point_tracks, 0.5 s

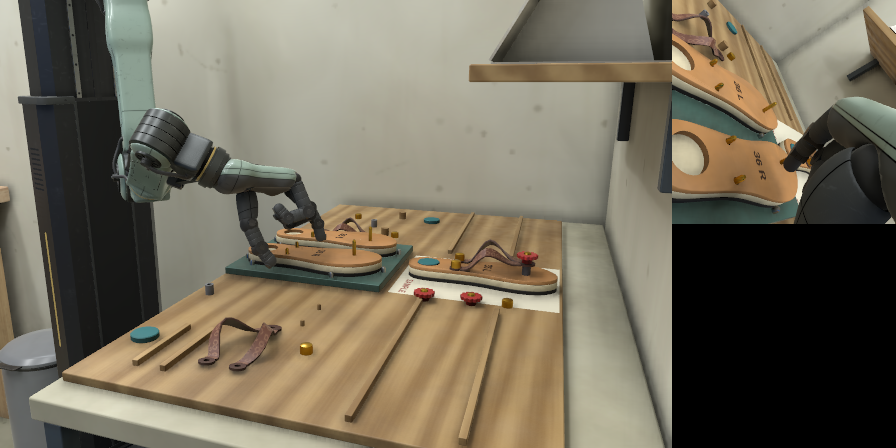R -68 32 954, 42 90 8, 82 -42 39, 50, tips 20 9 148, 20 104 150, 8 52 90, -13 48 80. Base. Camera 343, 0 -97 -25
0: (260.7, 175.1, 0.945)
1: (274.5, 252.3, 0.940)
2: (311.1, 233.6, 0.968)
3: (0.020, 0.009, 0.148)
4: (0.020, 0.104, 0.150)
5: (0.008, 0.052, 0.090)
6: (-0.013, 0.048, 0.080)
base: (0.000, 0.000, 0.000)

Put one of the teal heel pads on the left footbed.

0: (255.8, 176.0, 0.931)
1: (265.4, 254.7, 0.936)
2: (305.5, 237.2, 0.948)
4: (0.020, 0.103, 0.150)
6: (-0.014, 0.048, 0.080)
